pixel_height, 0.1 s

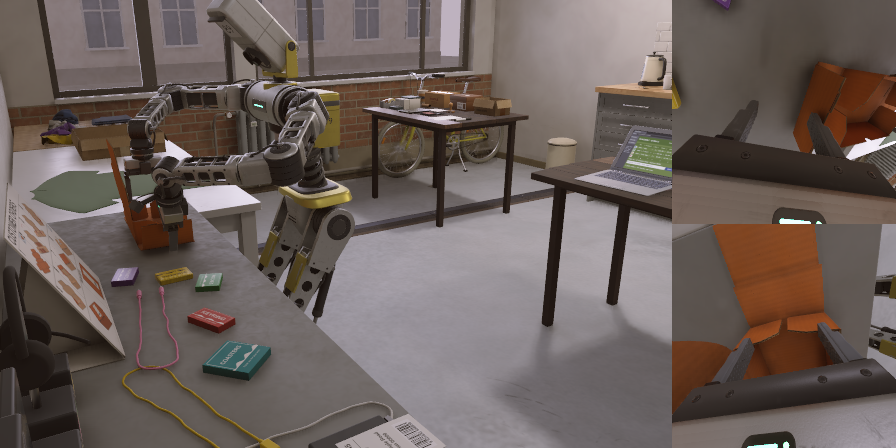R -608 480 1788, -1 100 -1, 90 2 43, 90. L -448 503 1454, -18 91 37, -39 -41 82, 69. Base. Camera 563, -1 31 95, 100 2 0

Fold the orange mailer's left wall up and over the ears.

R148200066501500499501 L167231068513500506501 B500500500
